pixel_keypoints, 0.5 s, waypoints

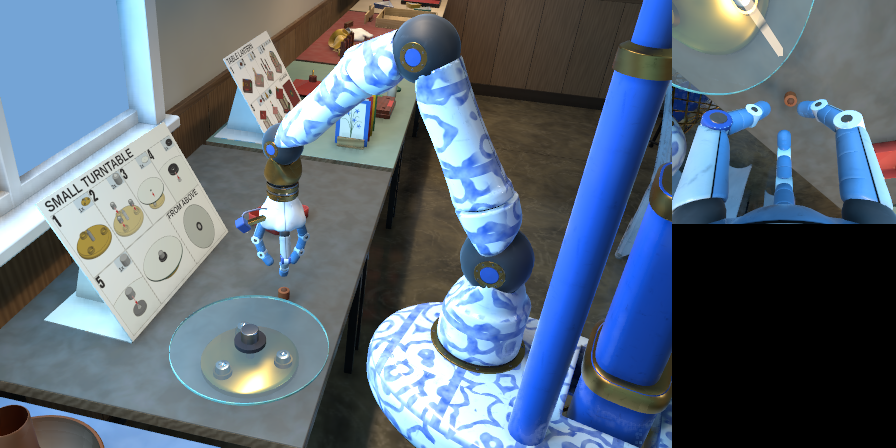R -107 75 1177, -5 87 50, -19 -50 84, 37, tips 0 -26 147, 23 13 147, -23 13 147. Base. Camera 770, 6 -86 -51

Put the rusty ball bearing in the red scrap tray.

R449495530451581533444560526t500500500i500500500m500500500 B500500500
